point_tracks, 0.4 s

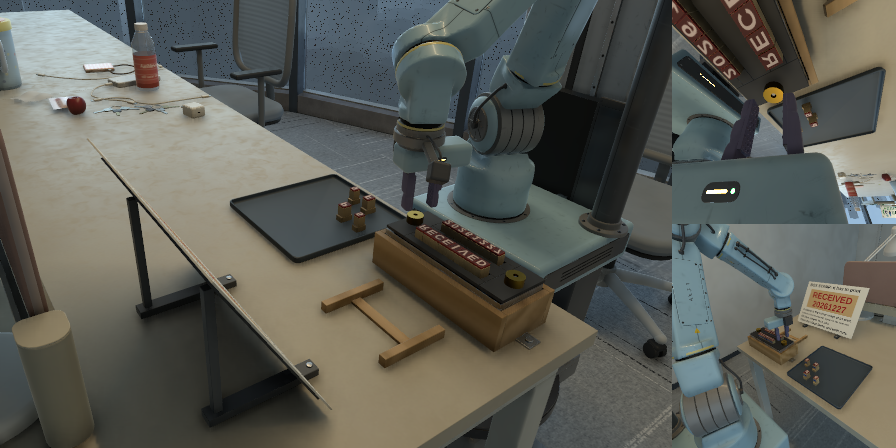R 108 -34 789, -5 87 49, -93 14 -34, 30. Camera 1211, 5 -87 -49
0: (420.2, 119.5, 0.730)
1: (425.1, 197.6, 0.798)
2: (394.6, 201.9, 0.781)

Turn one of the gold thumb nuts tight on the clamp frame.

0: (415.4, 125.0, 0.738)
1: (420.9, 201.3, 0.806)
2: (390.8, 206.1, 0.789)
